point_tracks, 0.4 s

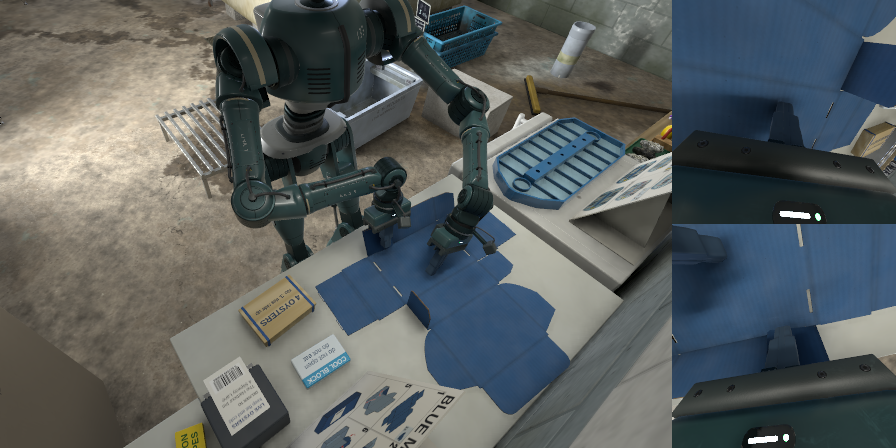R 129 46 962, 5 75 66, -84 38 -37, 0. L 242 115 943, -35 81 47, -73 8 -68, 0. Base. Camera 802, 4 -64 -77
0: (386.7, 204.4, 0.884)
1: (387.8, 239.3, 0.966)
2: (381.7, 242.4, 0.959)
10: (454.6, 230.7, 0.886)
11: (428.6, 269.3, 0.936)
12: (432.9, 268.0, 0.949)
base: (0.000, 0.000, 0.000)

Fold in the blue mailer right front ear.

0: (394.9, 212.6, 0.860)
1: (399.6, 246.9, 0.942)
2: (393.2, 250.6, 0.936)
10: (455.5, 232.7, 0.889)
11: (430.1, 271.4, 0.939)
12: (434.5, 270.0, 0.953)
